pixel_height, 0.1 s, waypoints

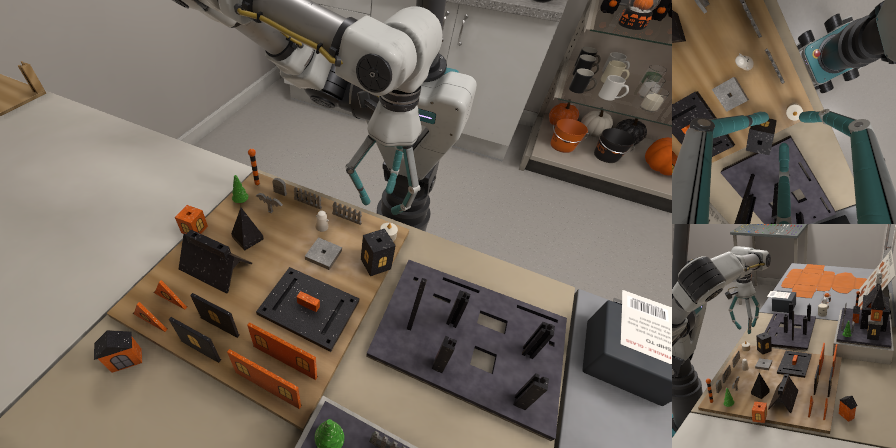R 97 518 542, -1 100 0, 100 1 9, 50, tips 0 -31 200, 27 16 200, -27 16 199. Base. Camera 651, 1 74 68, 100 -1 0

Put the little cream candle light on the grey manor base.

R388207104500473500499t500499500i500500500m500500500 B500499500
